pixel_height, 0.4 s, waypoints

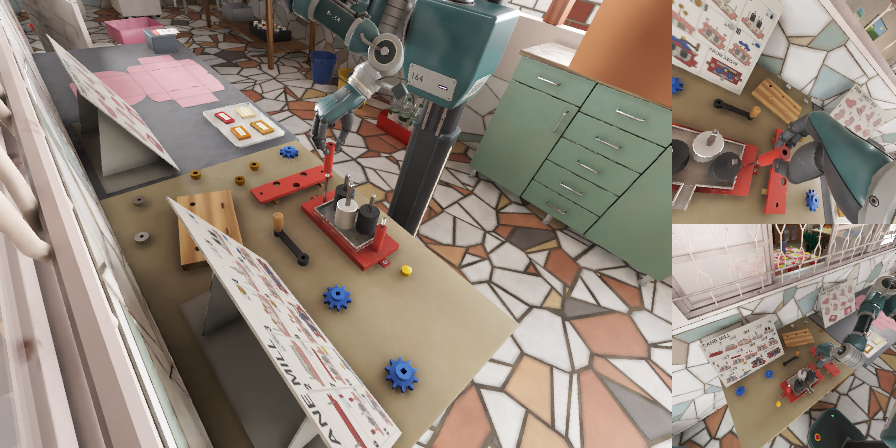R 31 405 656, -3 100 2, -92 -2 -40, 13, tips 15 32 124, 24 60 125, 6 60 126, -10 43 56, -22 41 51. Base. Camera 592, 8 71 70, 99 -11 0

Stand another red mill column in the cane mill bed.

R329148181500500500487t501518494i498491497m500491496r500500500l501499501 B500500500
